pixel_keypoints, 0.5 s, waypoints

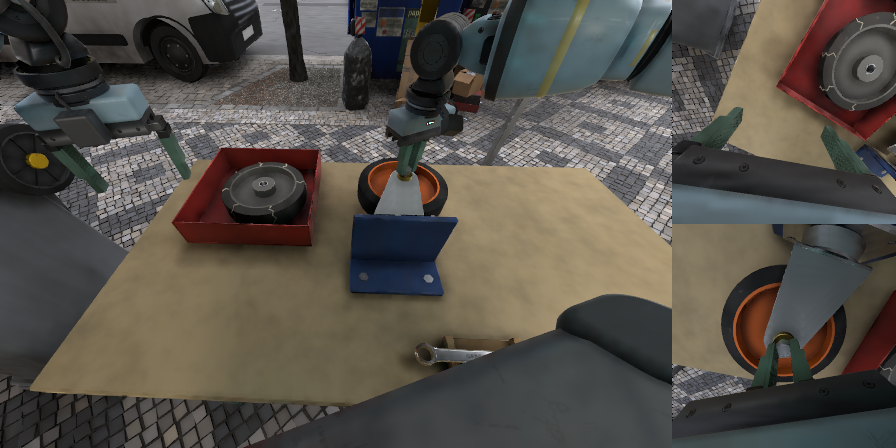R 151 -122 499, -1 64 77, -90 34 -29, 18. L -303 -75 367, -1 65 76, 96 -21 19, 110. Base. Camera 426, 0 -65 -76

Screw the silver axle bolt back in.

R586328499573417479565412517 L243306498 B500500500
